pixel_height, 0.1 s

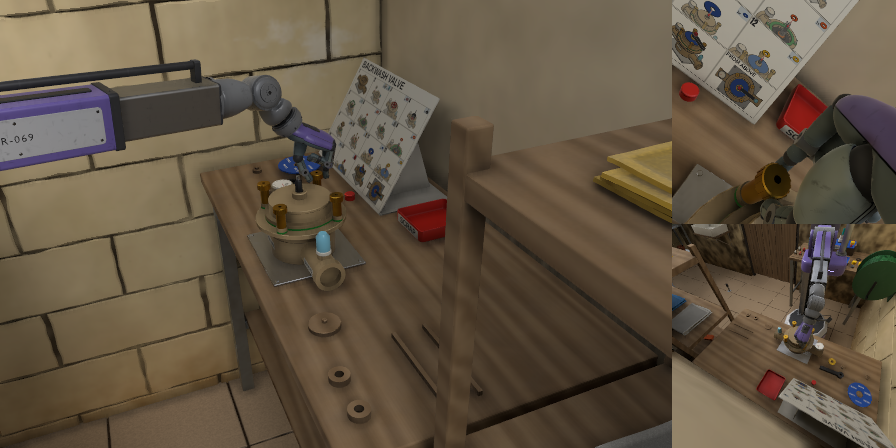R -63 548 1201, 0 100 0, 94 0 34, 6, tips 12 28 121, 16 67 123, 7 32 71, -8 29 66, -17 31 57. Base. Camera 694, -2 49 87, 100 4 0

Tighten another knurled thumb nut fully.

R316173146500462500516t503490500i499511500m500502506r500500507l499500507 B500500500
